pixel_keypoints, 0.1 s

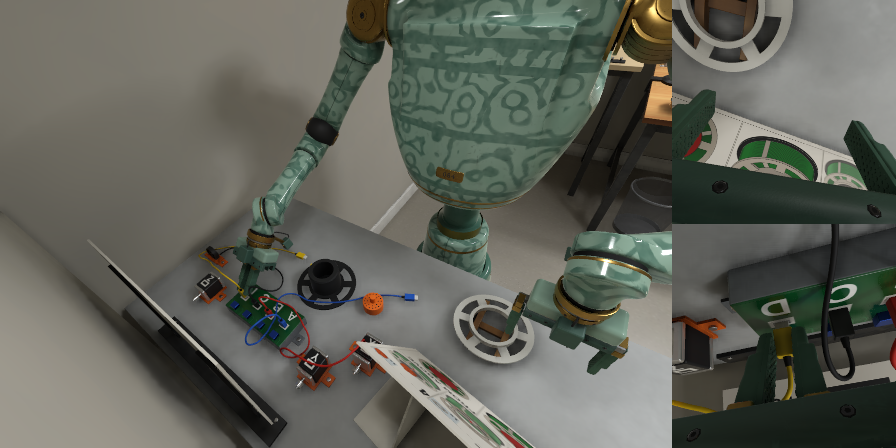R -233 164 809, -32 94 14, 78 35 -52, 15. L 354 199 523, 13 72 68, 79 34 -51, 110. Base. Camera 697, -13 -72 -68

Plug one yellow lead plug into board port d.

R423533507407594503412600512 L740620500 B500500500
